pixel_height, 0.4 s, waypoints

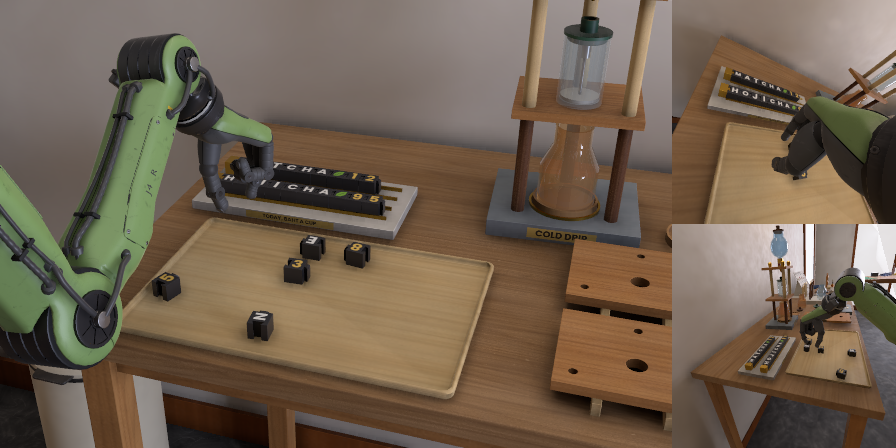R -126 501 972, 0 100 0, 70 0 72, 18, tips 15 24 124, 15 71 126, 6 44 74, -10 40 66. Base. Camera 596, 0 49 87, 100 0 0

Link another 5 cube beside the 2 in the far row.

R236194095500500500501t500500500i500500500m500500500r500500500 B500500522
